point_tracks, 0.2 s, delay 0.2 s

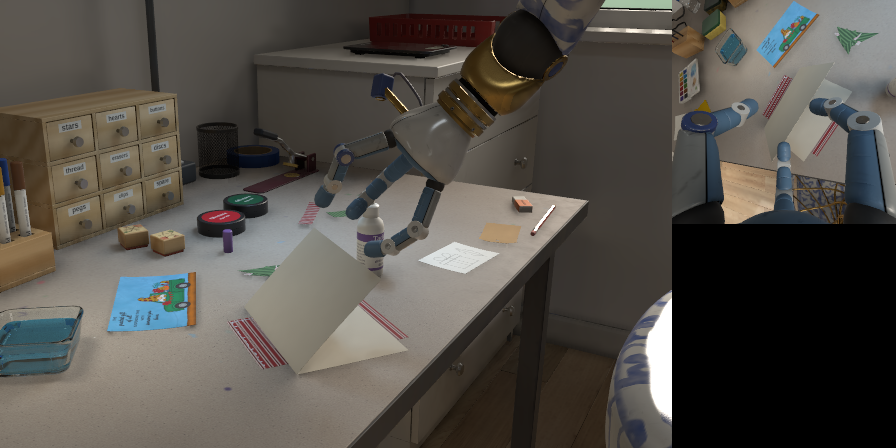R 19 -8 802, -70 67 25, 68 50 54, 67, tips 0 -41 146, 36 20 147, -36 21 146. Camera 379, 0 -95 -32
0: (433.9, 137.5, 0.771)
1: (324.9, 194.8, 0.778)
2: (378.5, 235.4, 0.825)
3: (0.000, -0.041, 0.146)
4: (0.036, 0.020, 0.147)
5: (-0.036, 0.021, 0.146)

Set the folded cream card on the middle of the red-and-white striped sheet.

0: (450.3, 81.3, 0.753)
1: (340.7, 144.6, 0.761)
2: (396.8, 187.3, 0.807)
3: (0.000, -0.042, 0.146)
